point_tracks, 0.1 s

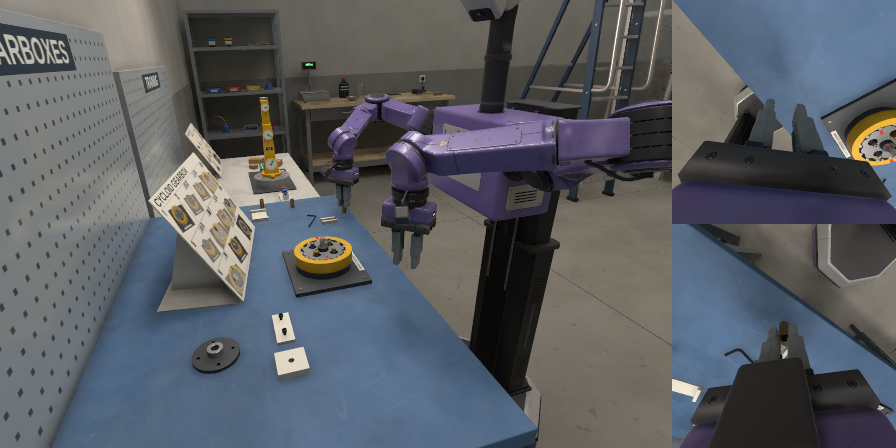R 27 -73 1290, 3 91 41, 87 17 -46, 14. L 143 71 764, 3 91 41, -87 -18 46, 26. Base. Camera 514, -3 -91 -41
0: (342.2, 167.6, 1.241)
1: (338.7, 200.9, 1.298)
2: (347.3, 202.4, 1.283)
10: (408.4, 202.6, 0.715)
11: (394.9, 255.4, 0.774)
12: (416.4, 260.3, 0.753)
base: (0.000, 0.000, 0.000)

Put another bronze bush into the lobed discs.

0: (340.2, 161.2, 1.189)
1: (338.5, 196.5, 1.242)
2: (343.9, 197.4, 1.233)
10: (408.6, 202.6, 0.714)
11: (395.1, 255.4, 0.774)
12: (416.6, 260.3, 0.753)
